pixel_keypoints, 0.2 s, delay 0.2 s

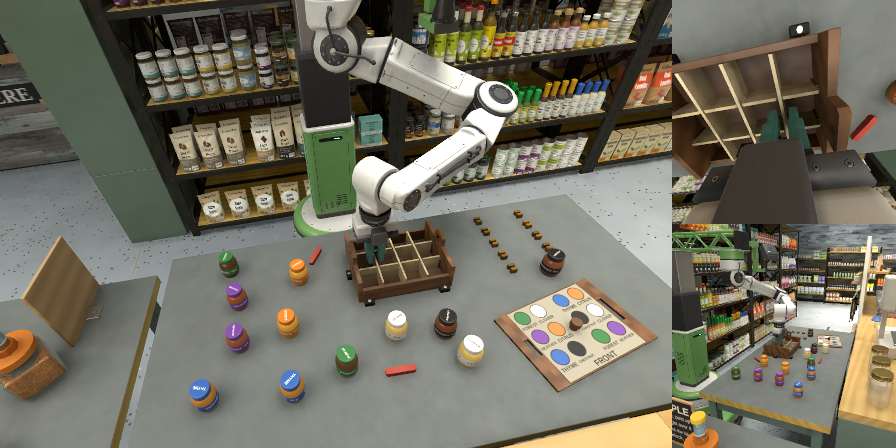R 94 76 868, 7 75 66, -98 16 -8, 16. Base. Camera 689, -7 -75 -66

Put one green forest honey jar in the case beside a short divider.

R536451406552513415519519414
